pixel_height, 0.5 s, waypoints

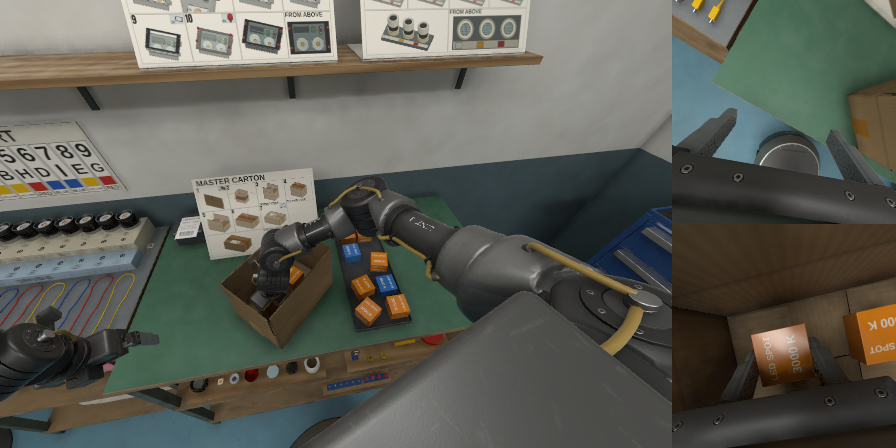R -212 712 370, -29 94 19, 55 0 84, 57. L -447 559 167, -6 94 32, 88 -10 46, 110. Base. Head -29 45. Camera 760, 0 71 70, 100 0 0

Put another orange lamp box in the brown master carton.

R268301038500500500491 L122354202500500500500 B500500500
